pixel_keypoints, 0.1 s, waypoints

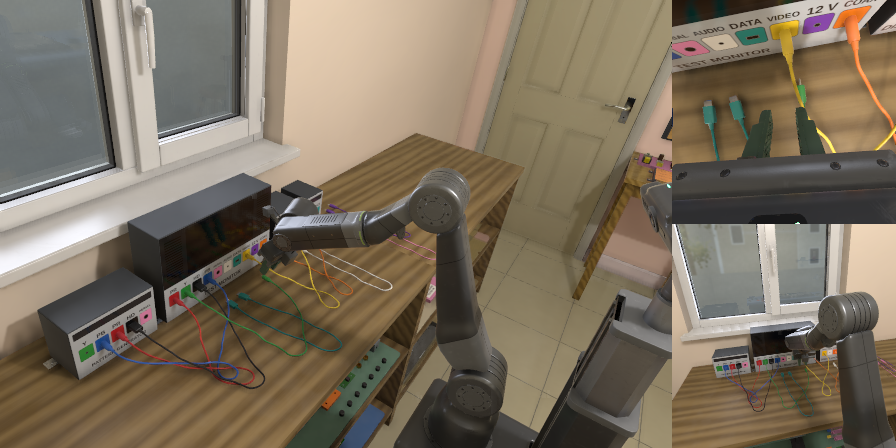R -182 117 1265, -43 60 68, 63 -34 70, 24. Base. Camera 851, 11 -85 -52

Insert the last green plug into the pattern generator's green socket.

R444533510422577507434566508 B500500500
